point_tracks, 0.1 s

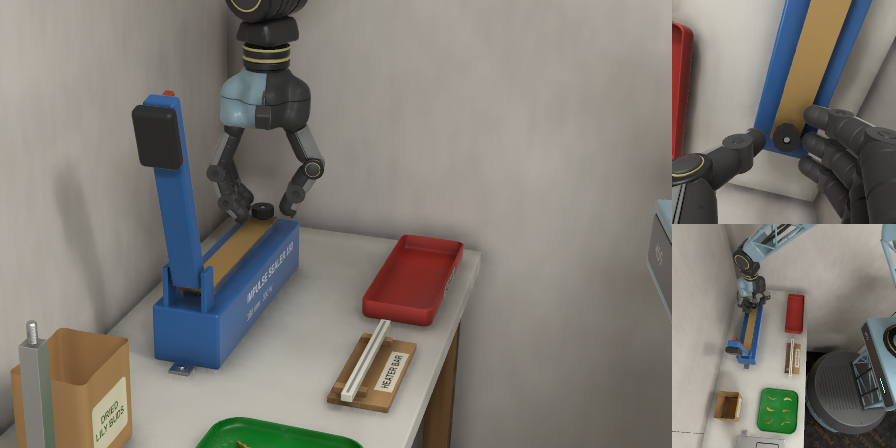R -93 -33 1409, -3 93 37, -100 -4 2, 37, tips 0 -31 176, 30 28 178, 0 29 178, -30 28 178. Base. Camera 1428, 3 -93 -37
0: (264.9, 109.2, 1.364)
1: (285.7, 198.8, 1.408)
2: (242.4, 197.0, 1.409)
3: (0.000, -0.031, 0.176)
4: (0.030, 0.028, 0.178)
5: (0.000, 0.029, 0.178)
6: (-0.030, 0.028, 0.178)
base: (0.000, 0.000, 0.000)

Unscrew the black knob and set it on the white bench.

0: (264.5, 109.7, 1.362)
1: (283.2, 202.5, 1.395)
2: (245.8, 194.6, 1.419)
3: (0.000, -0.032, 0.176)
5: (0.000, 0.028, 0.178)
